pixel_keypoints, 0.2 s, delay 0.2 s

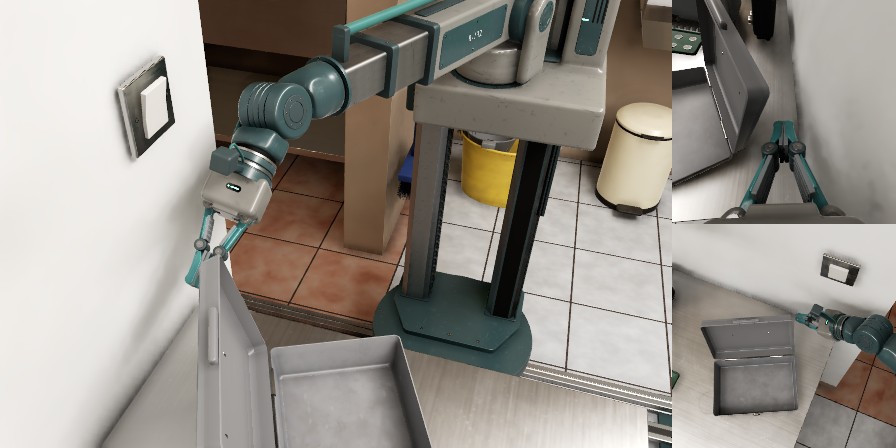R -162 62 795, -37 90 -22, -93 -36 11, 0. Camera 1599, 0 -79 -62

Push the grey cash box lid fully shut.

R397477483
